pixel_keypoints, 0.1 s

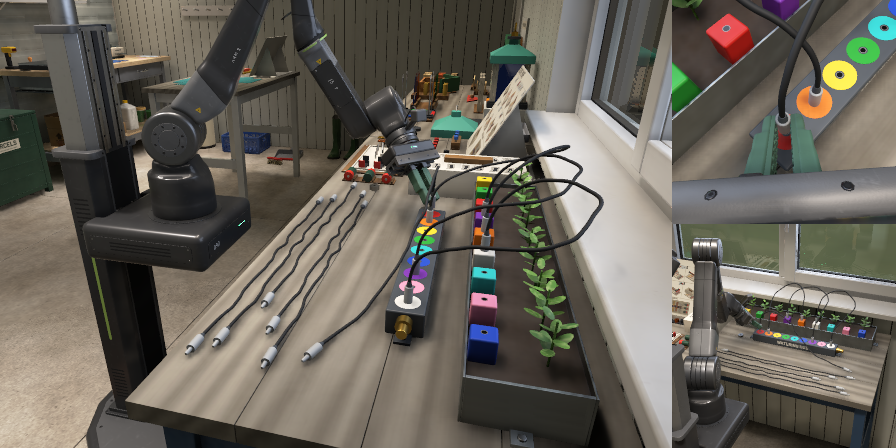R 193 -56 1027, 37 89 -28, -85 21 -48, 11. Base. Camera 1278, -1 -92 -39

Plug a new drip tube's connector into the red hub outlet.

R568390502595462500588465505 B500500500
